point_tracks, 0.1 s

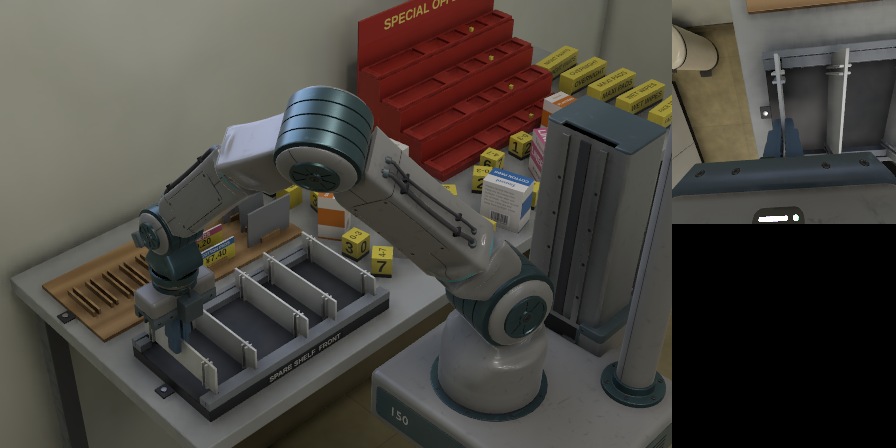R -234 176 1543, -5 79 62, 72 -40 57, 3. Base. Camera 1115, 0 -81 -58
0: (173.7, 280.5, 1.469)
1: (171.3, 344.8, 1.537)
2: (183.8, 337.6, 1.550)
base: (0.000, 0.000, 0.000)

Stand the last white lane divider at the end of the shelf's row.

0: (174.4, 283.5, 1.472)
1: (173.1, 347.0, 1.541)
2: (183.9, 340.7, 1.552)
